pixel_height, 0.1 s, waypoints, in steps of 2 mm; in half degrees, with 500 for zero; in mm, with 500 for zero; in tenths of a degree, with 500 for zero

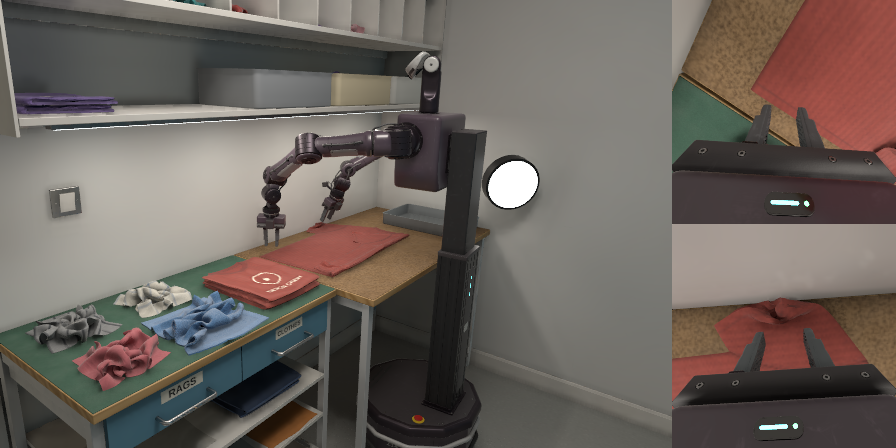R -28 658 2387, -35 90 25, 58 0 81, 49. L -243 648 1935, 0 100 6, 100 1 -5, 32. Base. Camera 1517, 1 28 96, 100 -3 0

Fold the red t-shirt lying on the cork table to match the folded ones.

R324217428500500502500 L269243431498517500500 B499500500
